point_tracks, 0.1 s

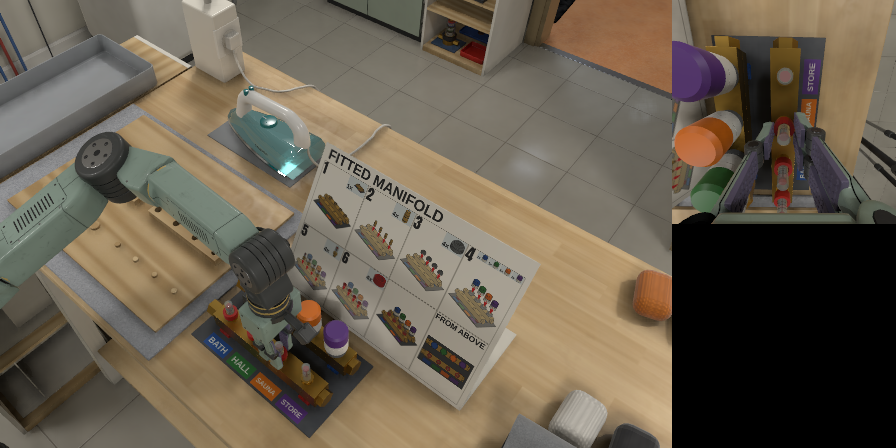R -97 209 1013, 2 65 76, -64 59 -49, 24. Base. Camera 981, -1 -65 -76
0: (270.1, 308.8, 0.922)
1: (286.3, 338.0, 1.024)
2: (268.1, 356.2, 1.003)
base: (0.000, 0.000, 0.000)

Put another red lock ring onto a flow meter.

0: (270.2, 308.4, 0.922)
1: (289.5, 334.4, 1.029)
2: (264.8, 359.1, 0.999)
